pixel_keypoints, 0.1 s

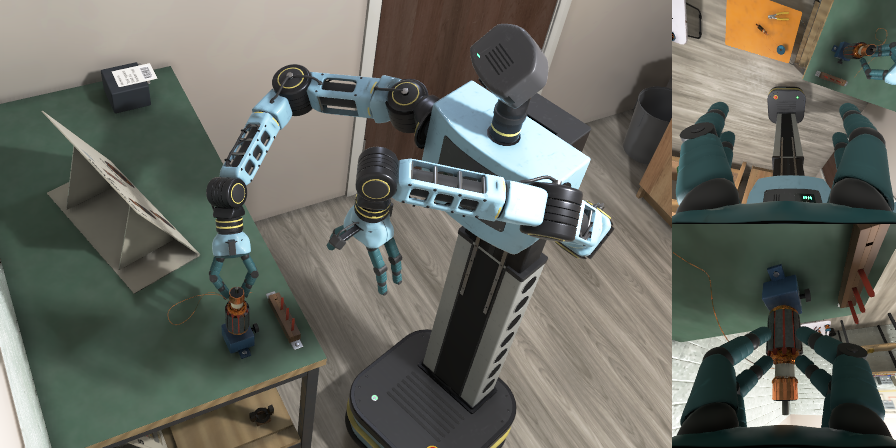R -226 147 1848, 6 98 21, 98 -9 16, 25, tips 19 -21 131, 19 20 131, -19 21 131, -19 -21 131. L 51 66 1492, -7 66 75, -68 -58 45, 112, tips 19 66 131, 19 -66 131, -19 -66 131, -19 66 131. Base. Camera 1631, 7 -66 -75

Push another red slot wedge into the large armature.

R397510506391589506414585507t500500500i500500500m500500500 L534487500 B500500500
